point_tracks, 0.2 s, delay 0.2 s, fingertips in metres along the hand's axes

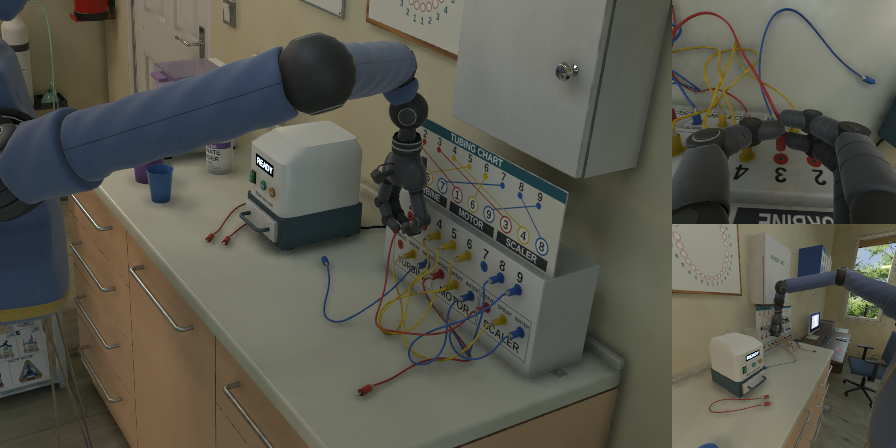R 138 11 1925, -1 88 47, -55 -40 74, 0, tips 0 -14 159, 15 4 160, -15 12 161. Base. Camera 1909, 5 -90 -44
0: (404.1, 176.2, 1.869)
1: (404.2, 230.4, 1.918)
2: (398.4, 226.5, 1.933)
3 thumb: (0.000, -0.014, 0.159)
4 index: (0.015, 0.004, 0.160)
5 middle: (-0.015, 0.012, 0.161)
base: (0.000, 0.000, 0.000)

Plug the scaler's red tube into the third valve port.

0: (404.8, 176.6, 1.872)
1: (404.8, 230.8, 1.921)
2: (399.1, 226.9, 1.936)
3 thumb: (0.000, -0.006, 0.154)
4 index: (0.015, -0.002, 0.157)
5 middle: (-0.015, 0.005, 0.157)
